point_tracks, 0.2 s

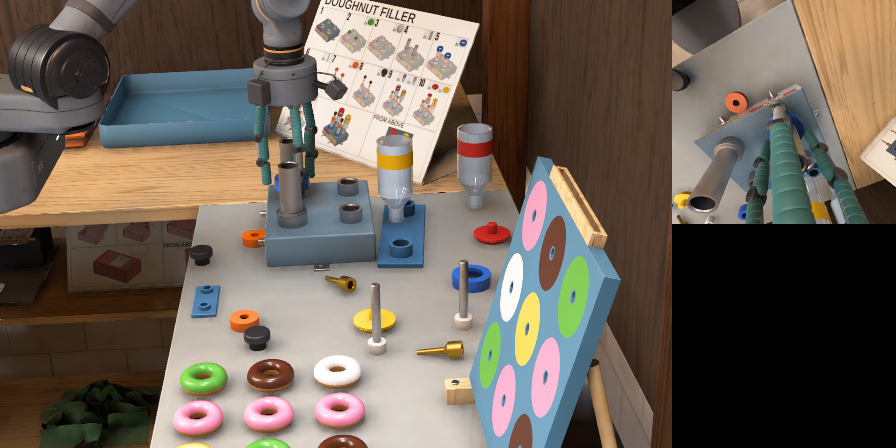R -72 -76 1844, 4 91 41, -31 -38 87, 70. Camera 764, -4 -91 -41
0: (286.7, 107.2, 1.795)
1: (298.8, 186.3, 1.804)
2: (283.6, 167.6, 1.883)

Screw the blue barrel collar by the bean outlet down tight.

0: (286.8, 107.4, 1.795)
1: (297.0, 184.5, 1.813)
2: (285.4, 169.7, 1.875)
